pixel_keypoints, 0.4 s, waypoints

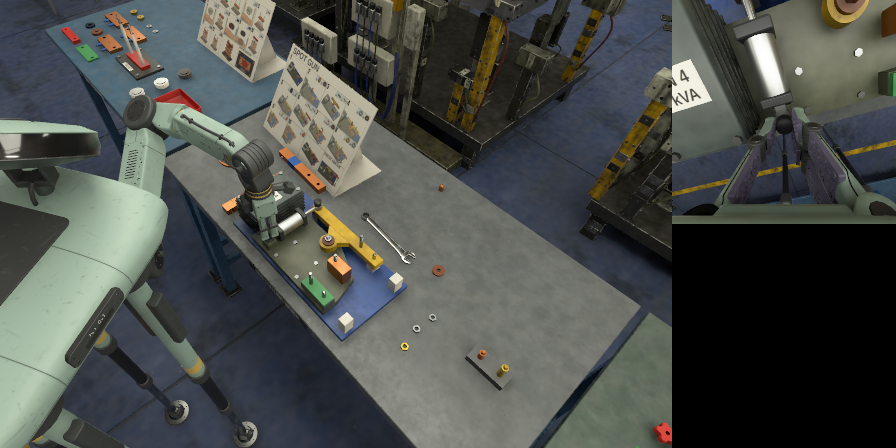R -180 12 1140, 0 62 79, 41 72 -56, 20. Base. Camera 1005, 0 -62 -79

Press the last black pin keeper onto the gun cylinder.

R424464508429503505433516510 B500500500
